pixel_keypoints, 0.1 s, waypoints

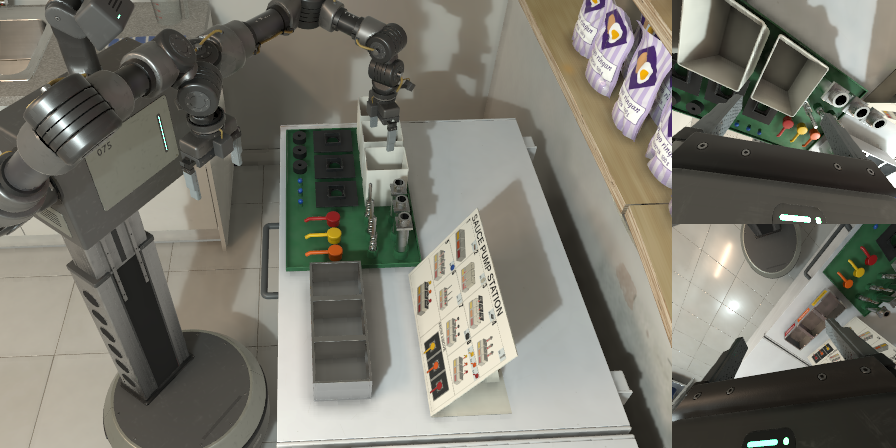R -237 -96 1295, 0 67 74, 58 -60 55, 110. L 130 -252 1846, -1 72 69, 34 65 -68, 110. Base. Camera 1434, 0 -67 -74

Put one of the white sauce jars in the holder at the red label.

R372356500 L551314497553388499545345500 B500500501
